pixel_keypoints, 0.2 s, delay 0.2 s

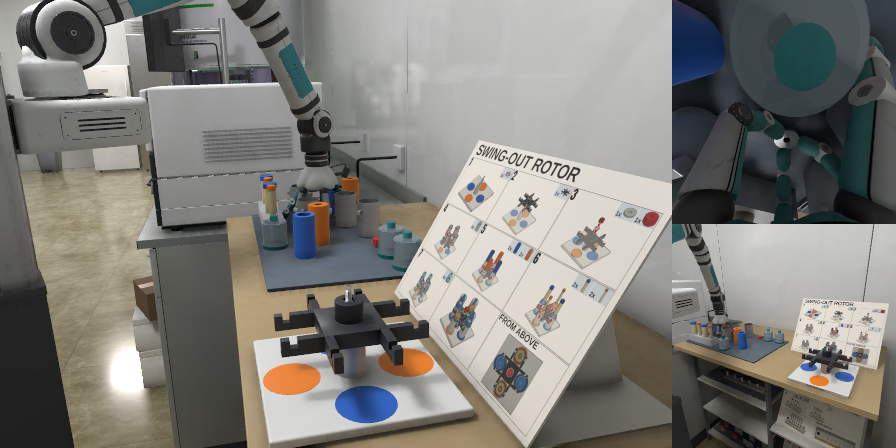R -44 -5 1386, 3 97 26, -24 26 -94, 25, tips 0 -13 132, 103 -33 137, 14 20 133, -15 20 132, -106 -34 136. Base. Camera 376, -3 -96 -27

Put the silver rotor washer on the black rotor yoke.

R479413495484478490480483500t500501499i493502505m498498499r502499499l503500501
